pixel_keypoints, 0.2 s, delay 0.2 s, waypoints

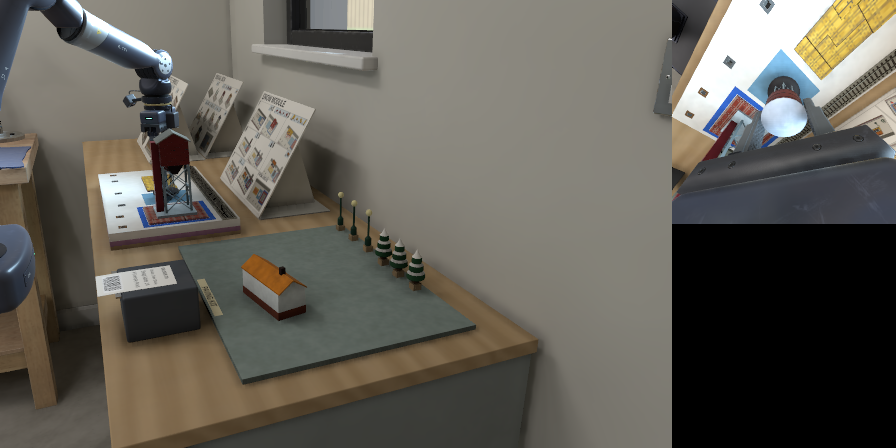R -430 -164 1400, 0 95 33, 10 -32 94, 56. Base. Camera 452, 1 -94 -33

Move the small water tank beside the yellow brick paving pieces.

R322334502322412505333402500 B500500500
